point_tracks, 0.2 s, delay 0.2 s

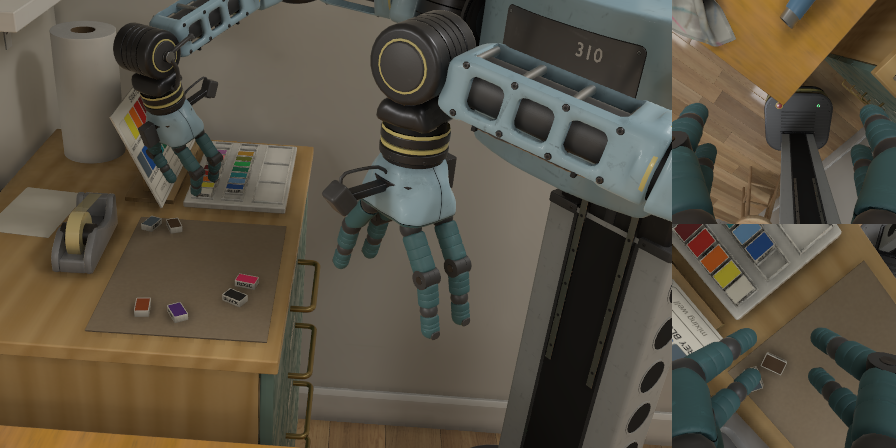R -222 -75 1224, 15 72 68, 76 36 -54, 40, tips 19 -28 131, 19 28 131, -19 28 131, -19 -28 131. L 59 56 757, -5 87 49, -59 -43 68, 112, tips 19 66 131, 19 -66 131, -19 -66 131, -19 66 131. Base. Camera 1446, 6 -87 -49
0: (167.7, 110.5, 1.142)
1: (177.4, 167.7, 1.240)
2: (203.4, 180.5, 1.208)
3: (0.019, -0.028, 0.131)
4: (0.019, 0.028, 0.131)
5: (-0.019, 0.028, 0.131)
6: (-0.019, -0.028, 0.131)
10: (410.3, 167.6, 0.698)
11: (355.3, 250.4, 0.802)
12: (445.0, 316.7, 0.712)
13: (0.019, 0.066, 0.131)
14: (0.019, -0.066, 0.131)
15: (-0.019, -0.066, 0.131)
16: (-0.019, 0.066, 0.131)
base: (0.000, 0.000, 0.000)

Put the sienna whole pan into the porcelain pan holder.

0: (142.1, 147.6, 1.061)
1: (165.3, 207.4, 1.157)
2: (179.9, 226.5, 1.112)
5: (-0.019, 0.029, 0.131)
10: (410.5, 167.8, 0.698)
11: (355.4, 250.4, 0.802)
12: (445.0, 316.9, 0.712)
